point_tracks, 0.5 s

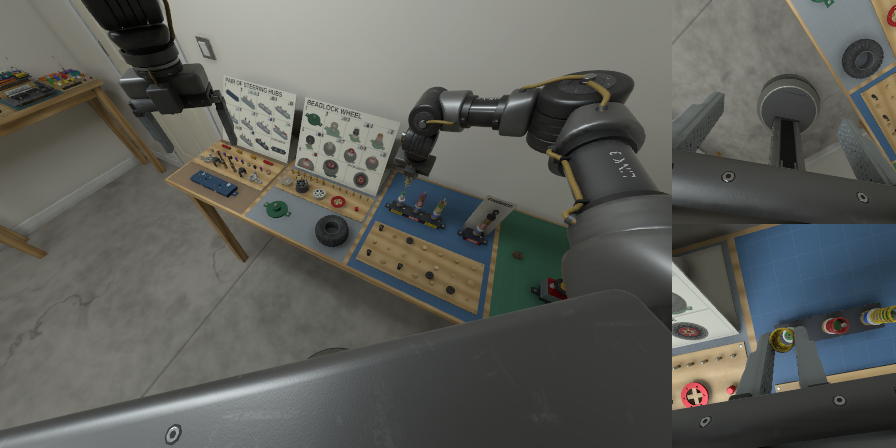R 257 -170 771, 20 21 96, 88 38 -27, 21. L -264 -161 436, 0 58 81, 98 -16 11, 110. Base. Camera 722, 0 -58 -81
0: (414.3, 156.4, 0.657)
1: (403.9, 171.7, 0.777)
2: (415.4, 175.5, 0.766)
10: (160.3, 70.3, 0.338)
11: (233.9, 136.4, 0.443)
12: (163.8, 144.3, 0.429)
base: (0.000, 0.000, 0.000)

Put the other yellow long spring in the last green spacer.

0: (410.8, 164.5, 0.682)
1: (402.6, 178.5, 0.801)
2: (411.0, 181.4, 0.792)
10: (160.2, 70.4, 0.339)
11: (233.8, 136.5, 0.444)
12: (163.8, 144.4, 0.429)
